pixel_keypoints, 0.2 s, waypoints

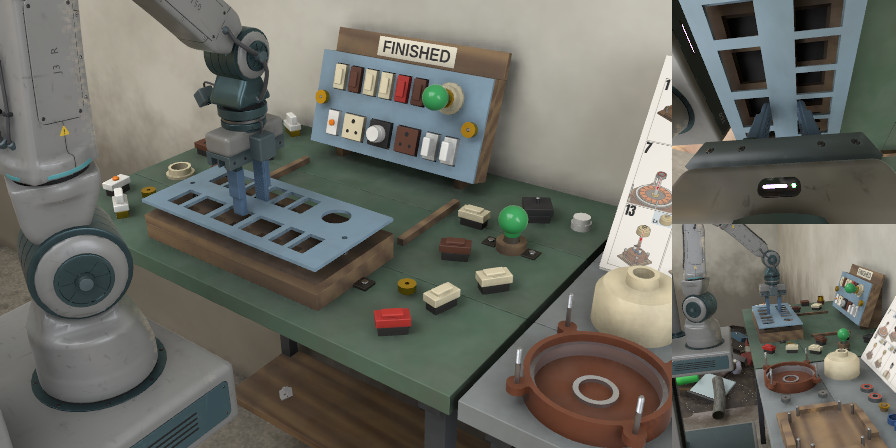R -125 -34 1130, 4 88 47, 63 -38 67, 36. Camera 565, -4 -88 -47

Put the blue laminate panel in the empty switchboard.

R408354501405476505425460498
